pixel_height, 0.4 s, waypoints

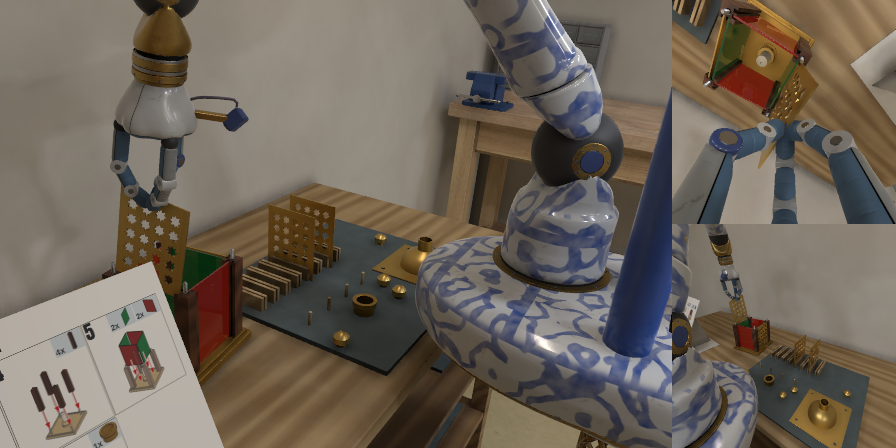R -209 271 693, -13 99 8, -38 3 -92, 0, tips 0 -8 146, 5 4 146, -5 4 146. Base. Camera 542, 2 39 92, 100 -6 0

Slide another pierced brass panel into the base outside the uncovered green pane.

R146198267497500494527t500523485i474483477m525484478 B500500500
